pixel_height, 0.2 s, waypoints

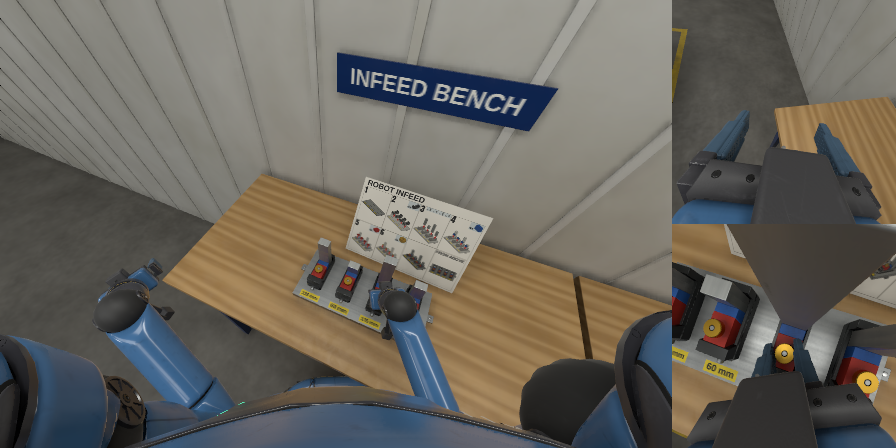R 141 767 304, -3 87 49, 100 0 8, 28. L -517 586 275, -56 60 57, 68 -5 73, 94. Base. Camera 851, 0 79 61, 100 0 0

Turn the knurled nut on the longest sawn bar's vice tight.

R378292083500541501472 L135276265 B500500500
